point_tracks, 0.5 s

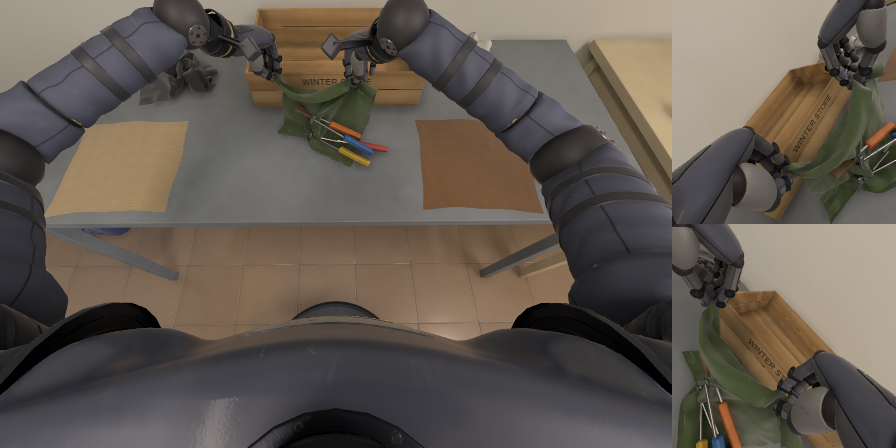R 40 -317 589, -4 30 95, -31 -91 27, 0, tips 16 46 122, 22 57 126, 4 55 124, -12 51 121, -28 53 110. L -146 -332 596, 9 27 96, -50 85 -19, 0, tips 16 -49 120, 21 -58 126, 4 -50 123, -12 -52 122, -28 -53 110. Base. Head 0 66. Camera 597, 0 -41 -91
0: (360.2, 27.4, 0.475)
1: (354.5, 84.7, 0.586)
2: (351.6, 77.9, 0.592)
3: (0.016, 0.046, 0.122)
4: (0.022, 0.057, 0.126)
5: (0.004, 0.055, 0.124)
6: (-0.012, 0.051, 0.121)
7: (-0.028, 0.053, 0.110)
10: (249.0, 23.7, 0.481)
11: (267.9, 79.8, 0.594)
12: (272.8, 73.3, 0.598)
13: (0.016, -0.049, 0.120)
14: (0.021, -0.058, 0.126)
15: (0.004, -0.050, 0.123)
16: (-0.012, -0.052, 0.122)
17: (-0.028, -0.053, 0.110)
base: (0.000, 0.000, 0.000)
head: (0.001, 1.150)

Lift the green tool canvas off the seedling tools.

0: (364.0, 2.8, 0.445)
1: (355.8, 65.9, 0.559)
2: (352.2, 58.6, 0.563)
3: (0.018, 0.061, 0.116)
4: (0.021, 0.044, 0.121)
5: (0.004, 0.052, 0.123)
10: (242.9, -1.7, 0.452)
11: (264.7, 61.5, 0.566)
12: (269.7, 54.6, 0.569)
13: (0.018, -0.062, 0.114)
14: (0.020, -0.044, 0.120)
15: (0.004, -0.049, 0.122)
